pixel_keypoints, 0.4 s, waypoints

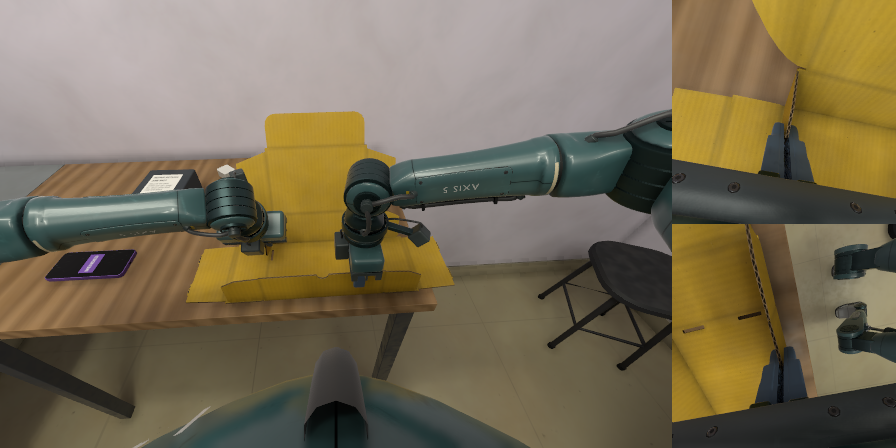R 43 102 504, 0 72 69, 7 69 -72, 3. L -147 35 566, -3 29 96, 100 -5 4, 3. Base. Head 0 44. Camera 478, 0 -72 -69

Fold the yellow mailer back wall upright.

R526514508521574503522585511 L417508546437547519426548519 B500500500
